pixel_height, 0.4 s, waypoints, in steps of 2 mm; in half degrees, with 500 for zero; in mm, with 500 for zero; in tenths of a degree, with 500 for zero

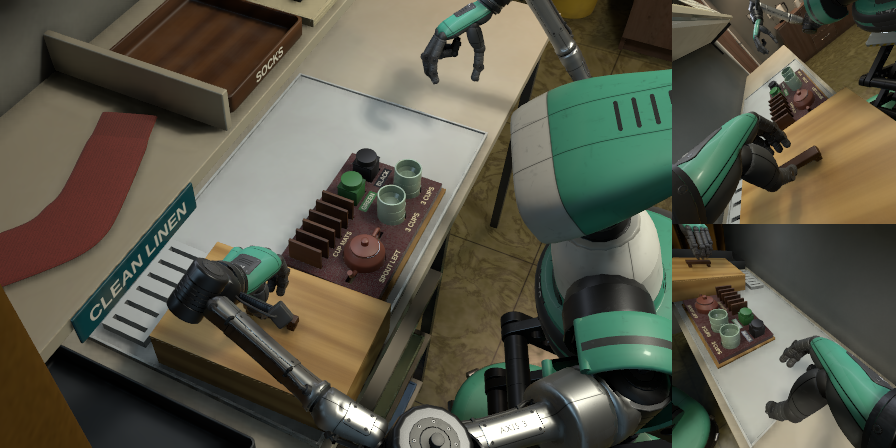R 229 904 1159, 2 93 -38, -100 -1 -7, 62, tips 15 8 124, 23 85 125, 7 85 125, -10 40 66, -21 39 60. L -96 927 653, 8 99 12, -40 14 -90, 27, tips 15 -26 124, 21 -68 126, 4 -68 126, -13 -68 122, -28 -71 109. Base. Camera 1866, 0 76 65, 100 0 0

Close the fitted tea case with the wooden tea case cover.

R454074481501500500499t500500500i500500500m500500500r500500500l500500500 L270310458500500500501t500500500i500499499m500500500r500500500l500500500 B500500500
